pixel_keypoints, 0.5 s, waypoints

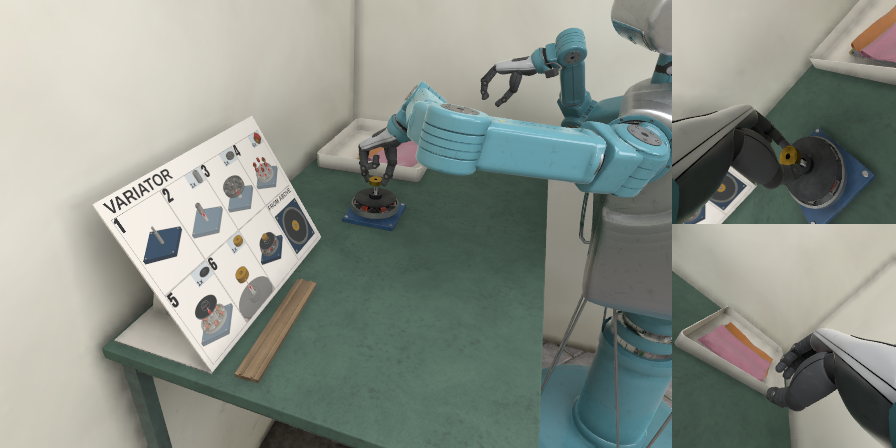R 430 -345 1307, -29 71 64, -79 -55 27, 24, tips 15 27 124, 21 66 125, 4 66 125. L 92 -106 1111, 0 86 50, 88 24 -41, 15, tips 15 -25 124, 16 -66 125, 6 -45 63. Base. Camera 565, 0 -86 -50

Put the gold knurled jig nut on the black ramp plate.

R677250500t500500500m500499500 L542359502543434505534432500t502488497i501511497m500500501
